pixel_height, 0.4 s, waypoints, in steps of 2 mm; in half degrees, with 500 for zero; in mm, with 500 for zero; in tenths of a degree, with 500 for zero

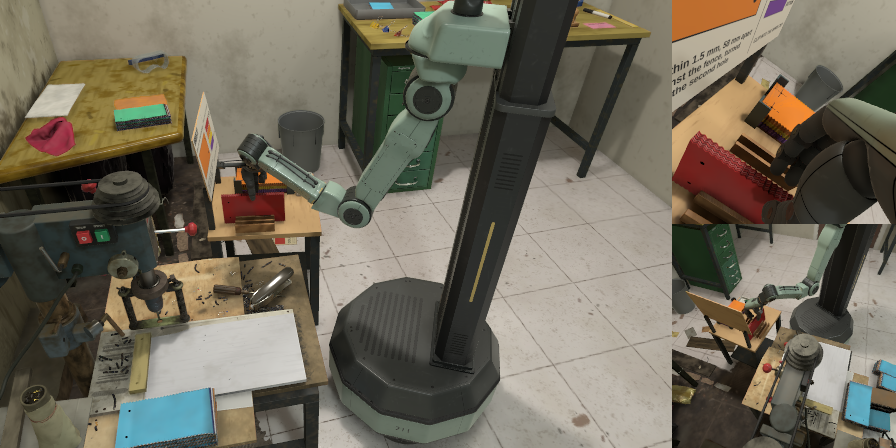R -249 939 1364, 0 100 0, -12 0 99, 27, tips 20 33 149, 31 79 150, 8 79 150, -13 49 80. Base. Camera 1561, 2 62 79, 100 -3 0

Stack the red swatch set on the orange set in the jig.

R252194304t500500500i500500500m499500500r500500501 B500500500
